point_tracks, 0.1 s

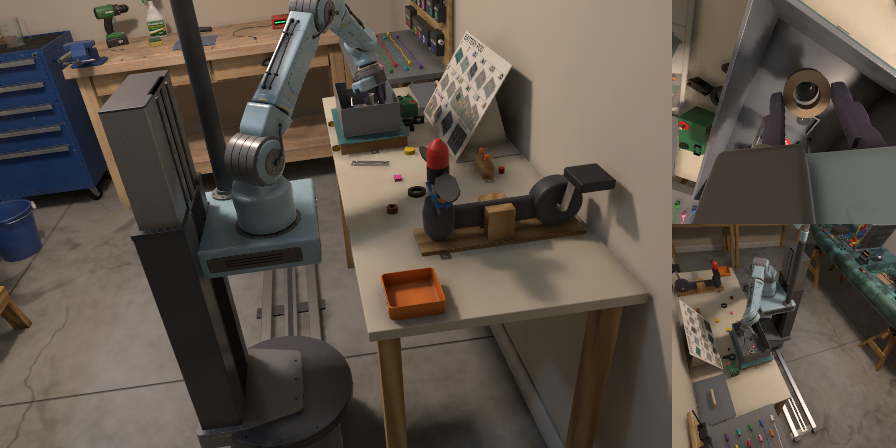R 140 -381 1720, 34 90 27, -70 44 -56, 44. Base. Camera 1539, -11 -85 -52
0: (367.3, 64.2, 1.687)
1: (386.3, 98.5, 1.738)
2: (373.0, 104.8, 1.702)
base: (0.000, 0.000, 0.000)

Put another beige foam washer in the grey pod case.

0: (367.3, 67.8, 1.694)
1: (386.5, 101.8, 1.744)
2: (373.2, 108.2, 1.708)
